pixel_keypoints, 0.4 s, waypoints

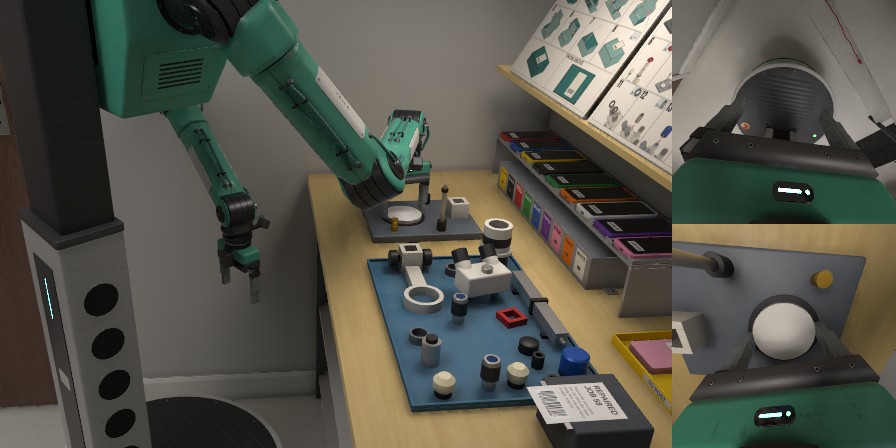R 162 -33 1607, 0 93 36, -94 12 -33, 88. L -234 157 1624, -2 90 43, 68 33 -66, 110. Base. Camera 1494, 2 -90 -43

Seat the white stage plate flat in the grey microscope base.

R568407500587475502542482499 L402529500 B500500500
